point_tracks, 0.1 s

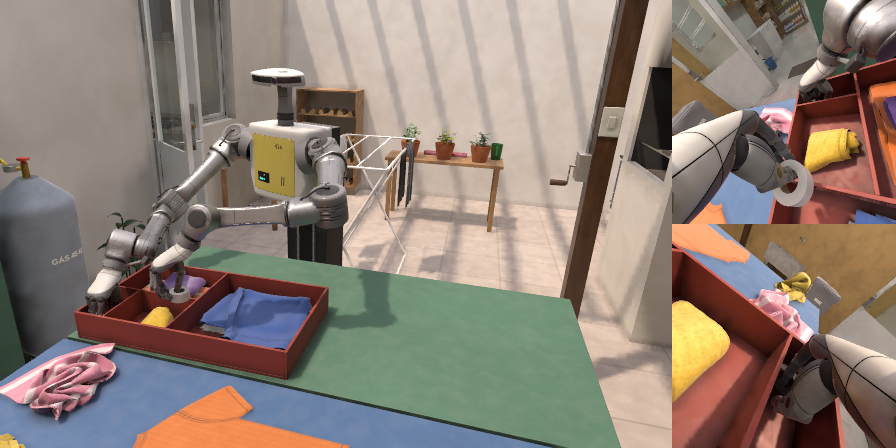R -678 285 1407, -4 95 31, -27 29 -92, 9, tips 16 33 134, 16 69 135, 7 47 74, -11 45 65. L -456 188 1306, 3 93 36, 93 -15 33, 5, tips 17 -39 135, 25 -60 136, 7 -62 135, -11 -56 131. Base. Camera 1595, 2 -94 -34
0: (103.0, 282.0, 1.370)
1: (111.0, 316.5, 1.420)
2: (104.2, 321.0, 1.394)
3: (0.016, 0.033, 0.134)
4: (0.016, 0.069, 0.135)
5: (0.007, 0.047, 0.074)
6: (-0.011, 0.045, 0.065)
10: (163.4, 251.3, 1.264)
11: (175.1, 290.0, 1.311)
12: (165.5, 291.8, 1.302)
13: (0.017, -0.039, 0.135)
14: (0.025, -0.060, 0.136)
15: (0.007, -0.062, 0.135)
16: (-0.011, -0.056, 0.131)
base: (0.000, 0.000, 0.000)

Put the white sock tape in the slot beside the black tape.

0: (102.7, 282.0, 1.370)
1: (110.8, 316.4, 1.420)
2: (103.9, 321.0, 1.394)
3: (0.015, 0.033, 0.134)
5: (0.007, 0.048, 0.076)
6: (-0.011, 0.044, 0.070)
10: (163.4, 251.3, 1.264)
11: (174.1, 290.1, 1.310)
12: (166.5, 291.6, 1.303)
13: (0.019, -0.053, 0.130)
14: (0.023, -0.050, 0.132)
15: (0.007, -0.057, 0.133)
